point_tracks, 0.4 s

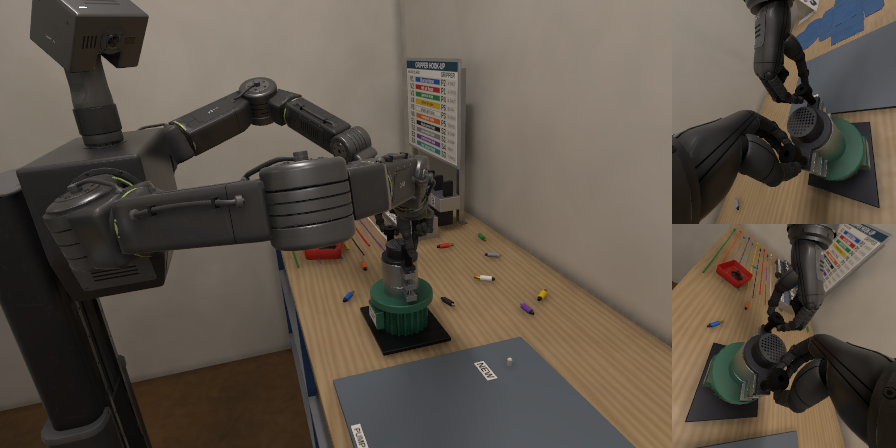R 145 48 883, 9 93 35, 29 -36 89, 18, tips 7 25 103, 20 57 105, 5 54 104, -8 34 52, -17 33 47. L 119 9 985, 8 92 38, -82 -16 55, 20, tips 15 -24 104, 19 -58 105, 5 -55 104, -8 -34 51, -18 -33 46. Base. Camera 604, -9 -92 -37
0: (406.2, 188.9, 0.840)
1: (407.0, 251.3, 0.866)
2: (409.8, 243.4, 0.899)
3: (0.007, 0.025, 0.103)
4: (0.020, 0.057, 0.105)
5: (0.005, 0.054, 0.104)
6: (-0.008, 0.034, 0.052)
7: (-0.017, 0.033, 0.047)
10: (387.2, 174.7, 0.939)
11: (381.3, 225.8, 0.996)
12: (397.2, 228.7, 0.974)
13: (0.015, -0.024, 0.104)
14: (0.019, -0.058, 0.105)
15: (0.005, -0.055, 0.104)
16: (-0.008, -0.034, 0.051)
17: (-0.018, -0.033, 0.046)
base: (0.000, 0.000, 0.000)

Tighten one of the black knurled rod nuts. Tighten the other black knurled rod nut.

0: (405.5, 188.6, 0.839)
1: (403.0, 247.8, 0.880)
2: (412.1, 245.6, 0.886)
3: (0.017, 0.045, 0.096)
4: (0.019, 0.046, 0.102)
5: (0.005, 0.048, 0.102)
6: (-0.008, 0.034, 0.049)
7: (-0.018, 0.034, 0.043)
10: (386.8, 174.4, 0.937)
11: (387.9, 225.2, 0.993)
12: (391.2, 229.2, 0.971)
13: (0.014, -0.045, 0.096)
14: (0.019, -0.045, 0.101)
15: (0.005, -0.047, 0.101)
16: (-0.008, -0.035, 0.048)
17: (-0.018, -0.034, 0.044)
